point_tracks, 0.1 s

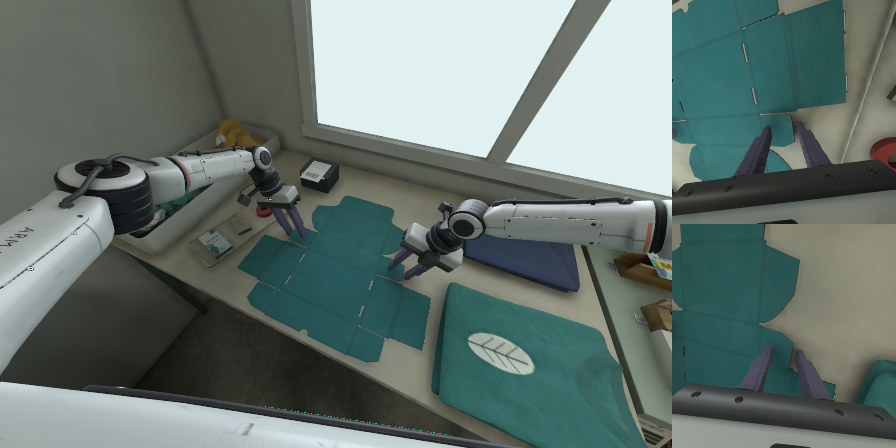R 180 130 629, -28 53 80, 87 50 -3, 43. L -128 26 720, 28 72 63, -87 -9 49, 46. Base. Head 7 49. Camera 579, 0 -66 -75
0: (424.7, 250.5, 0.533)
1: (389.4, 263.6, 0.630)
2: (409.0, 274.8, 0.628)
10: (278.7, 201.8, 0.644)
11: (287.3, 229.9, 0.736)
12: (303.4, 232.2, 0.703)
base: (0.000, 0.000, 0.000)
head: (0.116, 0.850)

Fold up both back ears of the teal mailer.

0: (419.0, 246.7, 0.532)
1: (384.7, 260.6, 0.629)
2: (404.4, 271.8, 0.627)
10: (282.4, 201.6, 0.636)
11: (289.8, 229.8, 0.729)
12: (307.5, 232.4, 0.695)
head: (0.117, 0.847)
